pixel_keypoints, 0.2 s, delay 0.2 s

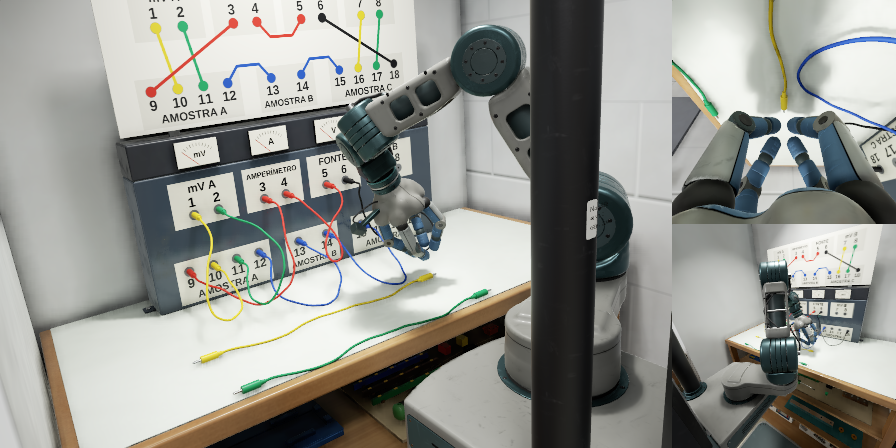R 173 45 1093, 49 73 48, 12 -60 79, 19, tips 0 -19 158, 19 0 157, 0 19 157, -20 0 157. Base. Camera 441, -10 -95 -28

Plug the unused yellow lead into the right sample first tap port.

R561489509586563511586547506i500500500m500500500r500500500 B500500500
